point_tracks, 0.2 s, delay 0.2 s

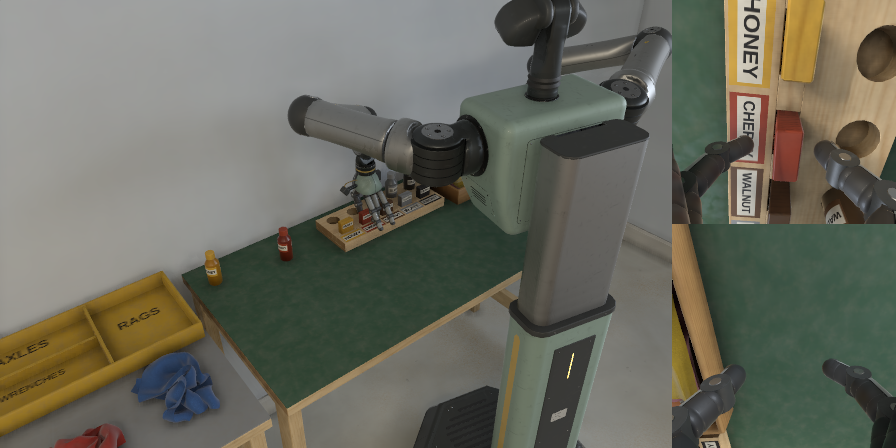R 599 -196 1870, 6 82 57, 57 44 -69, 61, tips 0 -40 145, 23 101 131, 0 39 147, -23 103 129. L 94 -35 1838, 5 82 57, -59 -43 68, 48, tips 0 34 145, 23 -95 136, 0 -32 146, -23 -95 135. Base. Camera 1083, -6 -82 -57
0: (530.8, 125.5, 1.802)
1: (515.7, 155.8, 1.898)
2: (536.2, 165.3, 1.842)
3: (0.000, -0.040, 0.145)
4: (0.023, 0.101, 0.131)
5: (0.000, 0.039, 0.147)
6: (-0.023, 0.103, 0.129)
10: (364.8, 178.2, 1.770)
11: (358.8, 207.2, 1.861)
12: (372.6, 216.5, 1.815)
13: (0.000, 0.034, 0.145)
14: (0.023, -0.095, 0.136)
15: (0.000, -0.032, 0.146)
16: (-0.023, -0.095, 0.135)
base: (0.000, 0.000, 0.000)

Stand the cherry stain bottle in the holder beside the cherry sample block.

0: (530.7, 125.5, 1.802)
1: (515.6, 155.8, 1.899)
2: (536.3, 165.3, 1.842)
4: (0.023, 0.104, 0.128)
5: (0.000, 0.040, 0.147)
10: (364.8, 177.3, 1.768)
11: (358.3, 206.1, 1.860)
12: (373.0, 215.9, 1.812)
13: (0.000, 0.036, 0.145)
14: (0.023, -0.103, 0.129)
15: (0.000, -0.034, 0.146)
16: (-0.023, -0.102, 0.130)
